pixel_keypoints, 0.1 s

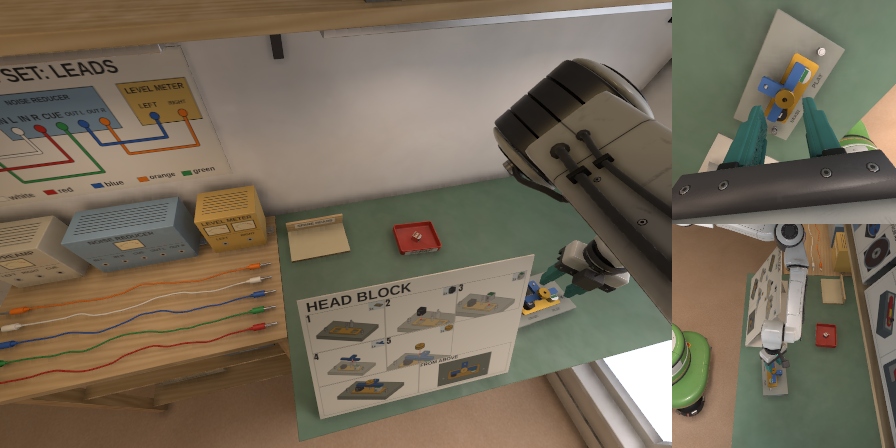R 500 136 606, 2 56 83, 81 47 -34, 40. Base. Camera 678, 0 -60 -80

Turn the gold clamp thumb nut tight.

R771552443713569464743591462 B500500500
